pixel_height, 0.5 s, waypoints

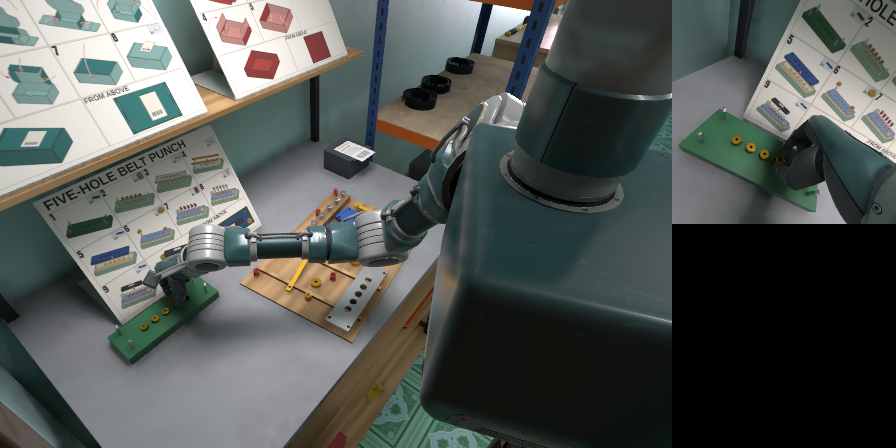R -332 692 534, -12 98 -12, -79 -2 62, 3, tips 15 34 124, 16 59 125, 7 45 63, -10 42 56, -22 42 51. Base. Camera 736, 2 66 75, 100 -3 0

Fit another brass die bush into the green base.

R174299040507500495497t502517494i503484494m500500500r500500500l501499500 B500500500
